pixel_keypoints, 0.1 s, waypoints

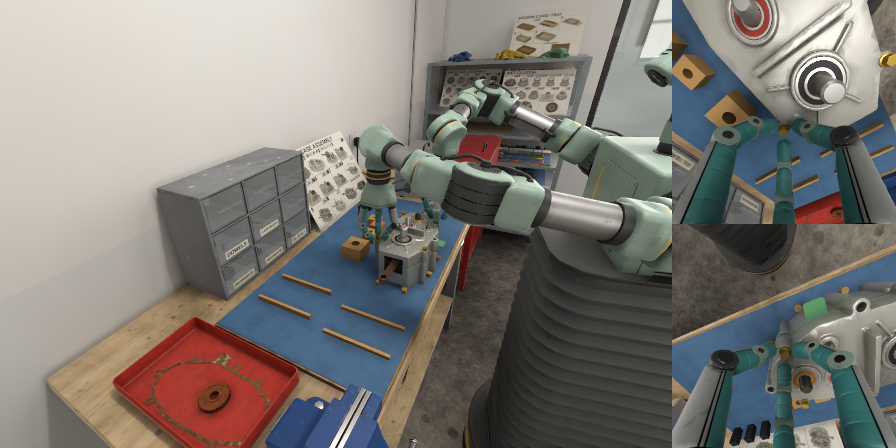R 293 -23 920, 5 88 47, -99 11 -9, 21, tips 0 -18 146, 16 10 147, -16 9 147. L 112 25 853, 5 88 47, 79 25 -56, 21, tips 0 19 147, 16 -9 147, -16 -9 147. Base. Camera 567, -6 -88 -47

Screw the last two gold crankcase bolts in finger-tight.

R604429501605486500594488501t500500500i500501500m500499500 L541451501548518498533509504t500499500i500500500m501501499 B500500500
